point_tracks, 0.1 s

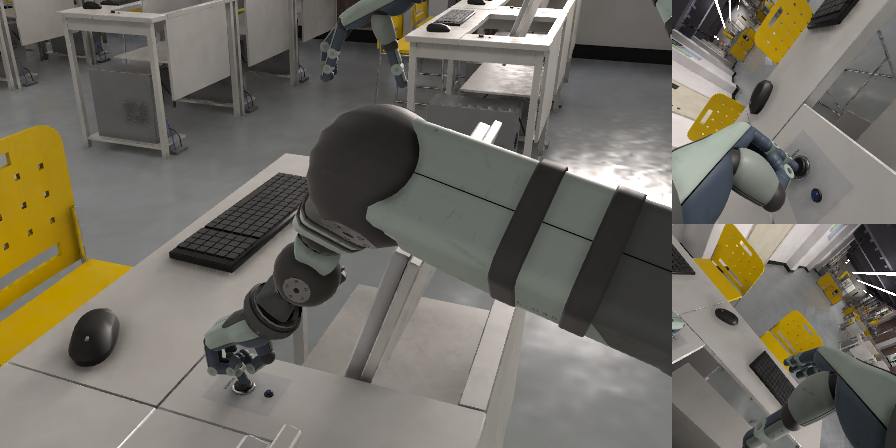R 35 -185 835, 1 90 44, -93 -16 33, 81, tips 13 -10 103, 18 89 104, 3 90 105, -11 90 102. L -114 187 810, 0 89 45, 93 16 -33, 0, tips 18 -37 67, 15 -39 104, 5 -37 63, -9 -34 56. Camera 1293, 0 -90 -44
0: (363.9, -26.2, 0.782)
1: (401.2, 79.0, 0.818)
2: (325.5, 72.2, 0.852)
3: (0.013, -0.010, 0.103)
4: (0.018, 0.089, 0.104)
5: (0.003, 0.090, 0.105)
6: (-0.011, 0.090, 0.102)
10: (233.7, 293.0, 0.756)
11: (248.1, 378.8, 0.806)
12: (233.6, 374.9, 0.813)
13: (0.018, -0.037, 0.067)
14: (0.015, -0.039, 0.104)
15: (0.005, -0.037, 0.063)
16: (-0.009, -0.034, 0.056)

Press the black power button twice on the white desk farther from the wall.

0: (363.7, -25.9, 0.782)
1: (401.1, 79.3, 0.819)
2: (325.3, 72.4, 0.852)
10: (234.8, 296.1, 0.757)
11: (249.4, 381.7, 0.807)
12: (234.9, 377.9, 0.814)
13: (0.018, -0.038, 0.068)
14: (0.015, -0.040, 0.105)
16: (-0.009, -0.034, 0.055)
